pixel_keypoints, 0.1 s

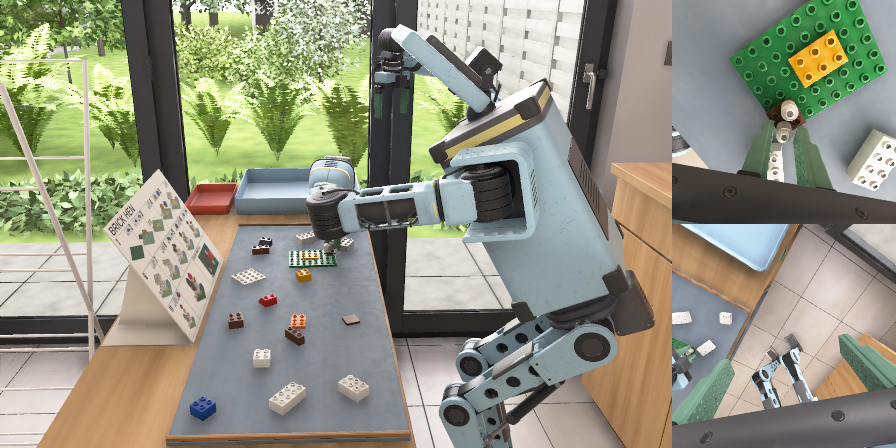R 170 -346 1805, 0 93 36, 71 -26 66, 110. L -10 52 1639, -6 96 29, -75 -23 62, 22. Base. Camera 1446, 0 -93 -36

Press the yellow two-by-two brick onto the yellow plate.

R555272500 L498452494 B500500500
